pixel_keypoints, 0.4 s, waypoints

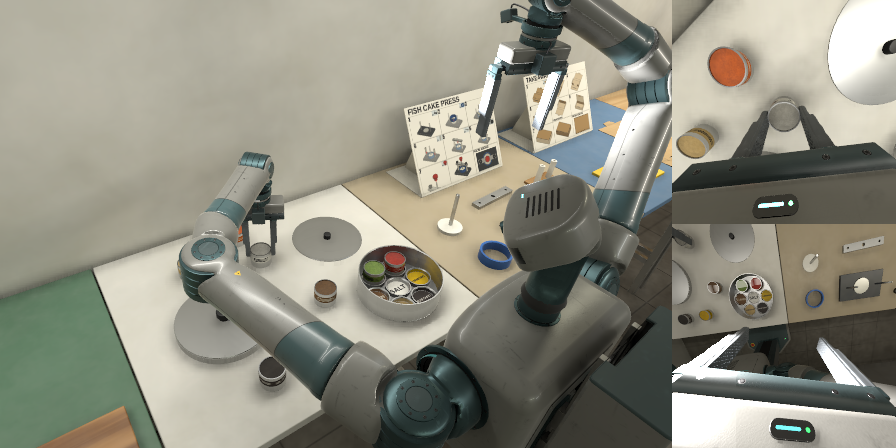R 361 -202 957, -5 79 61, 95 -15 28, 128. L -205 71 1261, -6 79 61, 99 -4 15, 55. Camera 882, 5 -79 -61

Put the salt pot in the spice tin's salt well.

R690267500 L426470479440523481415525481
